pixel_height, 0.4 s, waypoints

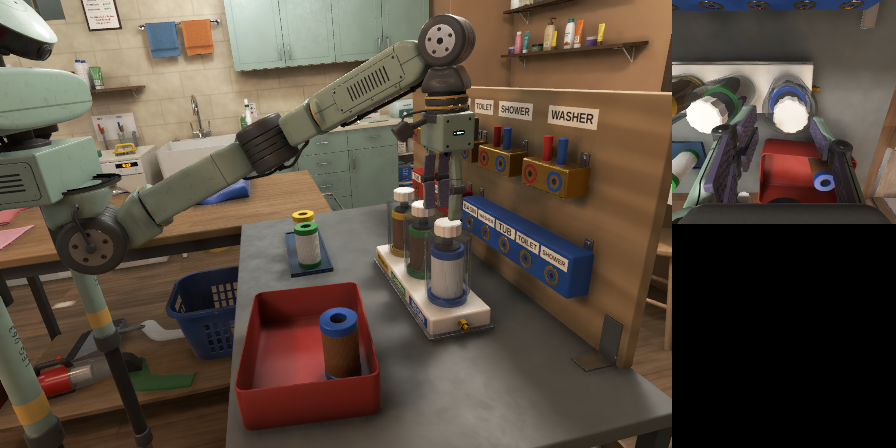R 163 218 633, 0 100 0, 18 0 -98, 58. Base. Camera 435, -3 35 94, 100 9 0

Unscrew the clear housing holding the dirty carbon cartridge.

R423185225500536500500 B500500500
